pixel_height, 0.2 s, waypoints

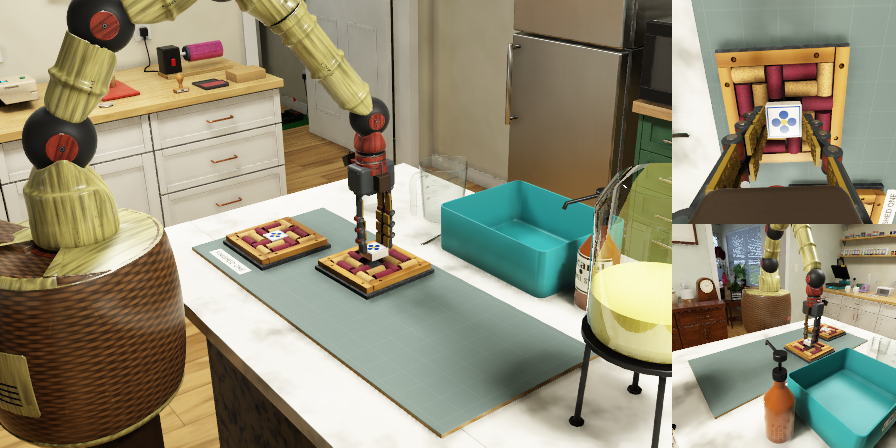R 46 749 1619, 0 100 0, -81 0 -59, 45. Base. Camera 832, -2 40 92, 100 5 0

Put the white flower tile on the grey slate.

R373241079500500500497 B500500500
